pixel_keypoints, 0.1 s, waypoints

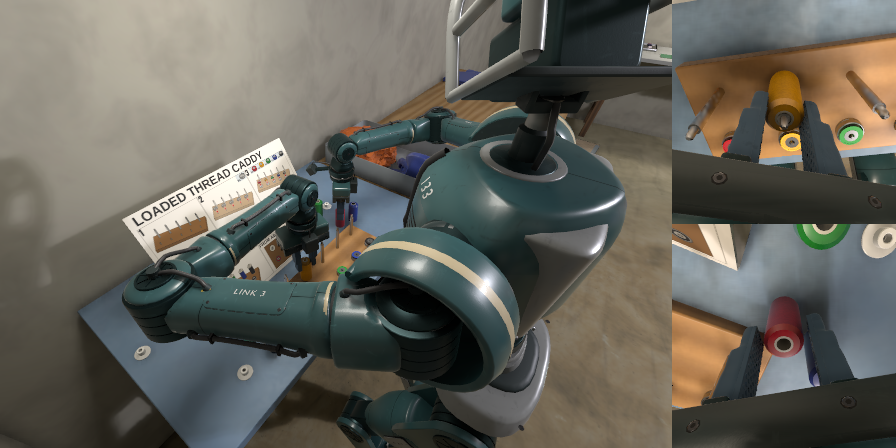R 13 -38 938, -2 75 66, 1 -66 75, 37. L -74 94 757, 0 75 67, 84 -36 40, 27. Base. Camera 656, 0 -74 -67

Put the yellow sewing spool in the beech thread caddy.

R504429500503486507503474493 L465501499479549503458563497 B499500500
